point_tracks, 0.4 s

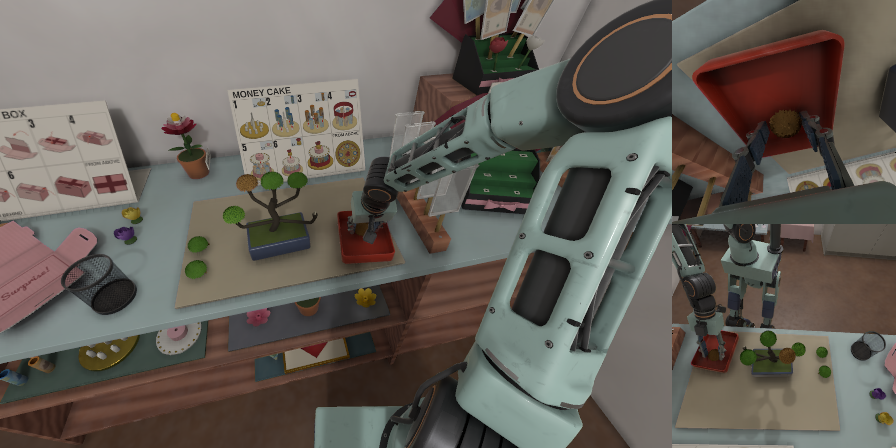R 81 8 800, -4 33 94, -99 9 -7, 57. Camera 618, 0 -70 -72
0: (369.8, 210.3, 0.687)
1: (376.6, 224.7, 0.803)
2: (350.1, 227.0, 0.797)

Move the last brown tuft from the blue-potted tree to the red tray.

0: (371.2, 198.8, 0.659)
1: (377.9, 215.4, 0.775)
2: (350.4, 218.0, 0.769)
